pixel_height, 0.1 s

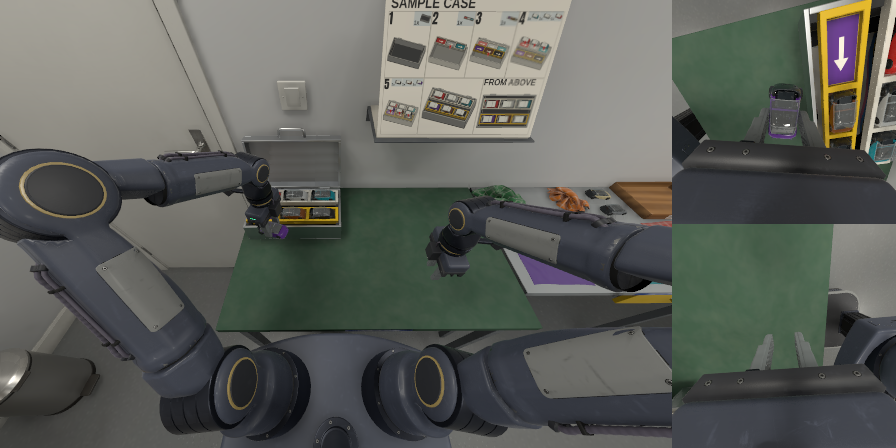R 262 548 272, 0 100 0, 0 0 -100, 30. L -200 558 421, 0 100 0, 27 0 96, 42. Base. Head 0 52. Camera 706, 0 79 61, 100 0 0

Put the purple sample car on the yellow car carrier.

R433268157 L264219145500488500494 B500500500
